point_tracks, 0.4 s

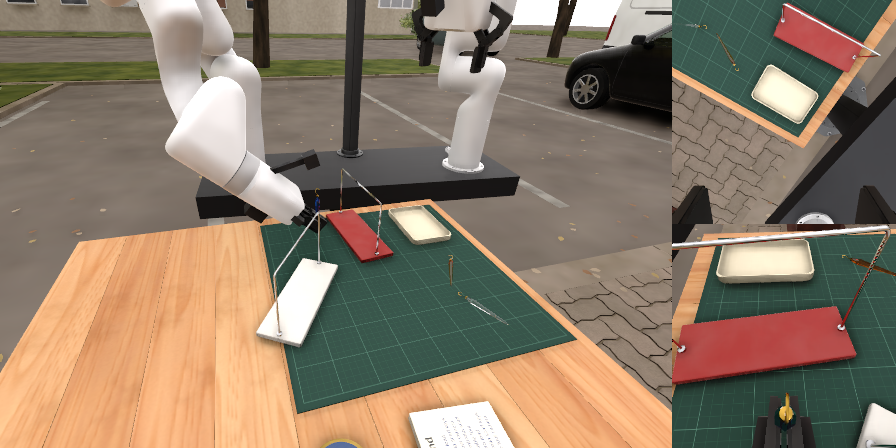R -46 -8 676, 72 48 50, 24 51 -83, 3. L 199 -284 609, -4 86 51, -74 -37 56, 89. Camera 404, 2 -86 -51
0: (260.4, 185.6, 0.616)
1: (310.4, 215.9, 0.686)
2: (312.5, 221.9, 0.667)
10: (465.0, -23.0, 0.548)
11: (421.8, 57.4, 0.640)
12: (479.4, 64.3, 0.579)

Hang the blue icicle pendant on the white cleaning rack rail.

0: (226.0, 198.7, 0.569)
1: (284.3, 238.9, 0.615)
2: (282.1, 245.3, 0.597)
10: (465.0, -23.0, 0.548)
11: (421.7, 57.4, 0.640)
12: (479.3, 64.3, 0.579)
